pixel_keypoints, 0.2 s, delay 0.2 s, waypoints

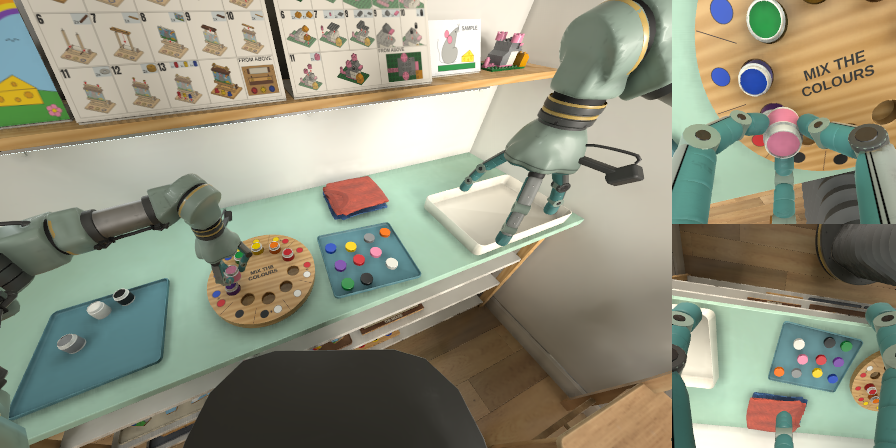R 301 -28 414, 0 72 69, -100 1 -1, 142, tips 0 -82 147, 71 41 147, -71 41 147. L -270 123 606, 0 72 69, 84 -37 39, 28, tips 0 22 146, 20 -11 146, -19 -11 146. Base. Camera 1381, 0 -72 -69

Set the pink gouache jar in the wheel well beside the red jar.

R709378500712474500622475500 L432504553446547541434555552t500489495i486508493m515509493 B500500500
